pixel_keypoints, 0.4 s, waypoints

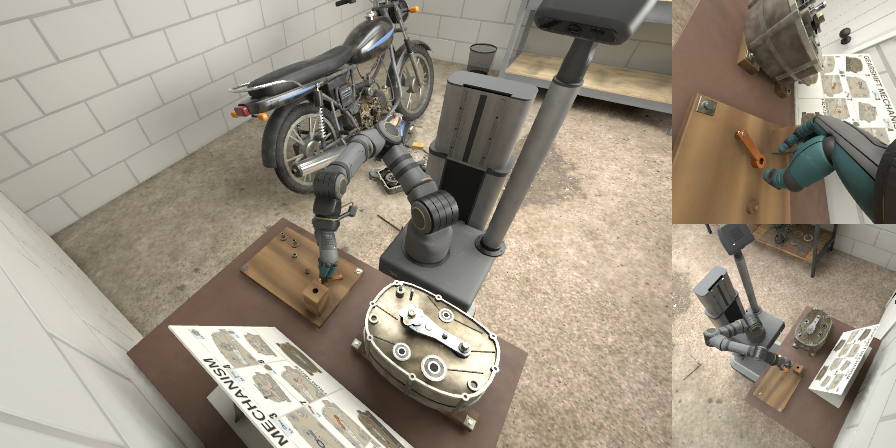R -34 119 782, -28 70 66, 20 71 -68, 17, tips 13 19 104, 13 60 106, 6 37 63. Base. Camera 695, -6 -68 -73

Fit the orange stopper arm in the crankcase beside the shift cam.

R499535531484574524487589531t500500500i500500500m500500500 B500500500
